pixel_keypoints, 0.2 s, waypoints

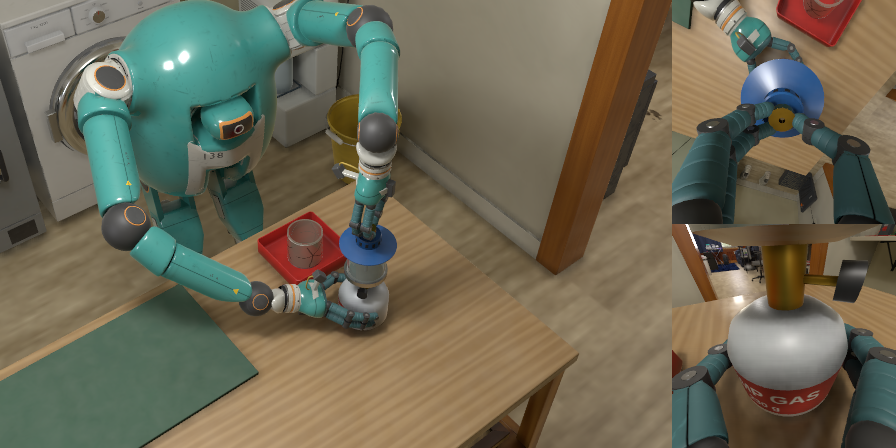R 54 158 1841, 93 2 37, 25 68 -68, 100, tips 0 -56 147, 12 62 147, -12 61 147. L 67 4 1682, -3 70 71, 47 -62 63, 16, tips 0 17 144, 12 -18 146, -12 -15 145. Base. Camera 1469, 3 -70 -71

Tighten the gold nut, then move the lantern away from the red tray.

R471612503517585500530639506t500525500i500479501m500475501 L537435499538499496529505504t500472485i500523490m500521491 B500500500
